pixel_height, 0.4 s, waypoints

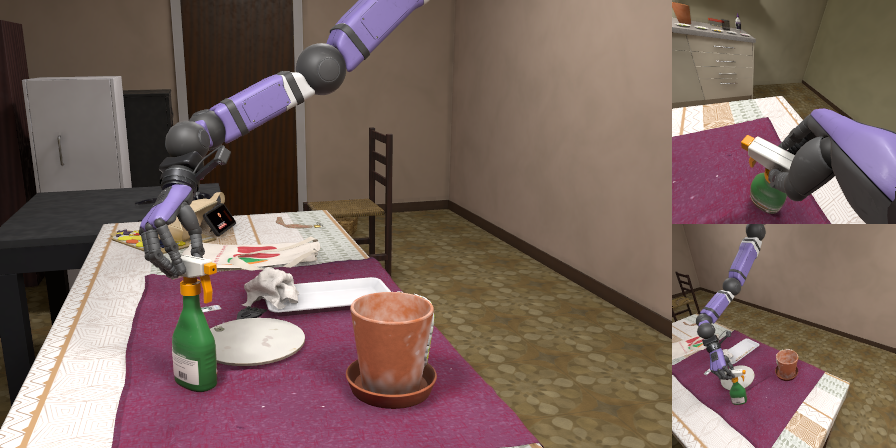R -246 324 988, 36 90 -25, -56 -1 -83, 23, tips 14 26 122, 20 64 123, 3 64 123, -13 63 119, -27 59 108. Base. Camera 536, 0 25 97, 100 1 0

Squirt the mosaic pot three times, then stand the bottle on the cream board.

R185263212502500501533t501486500i501519500m501519500r501519500l499523498 B500500500
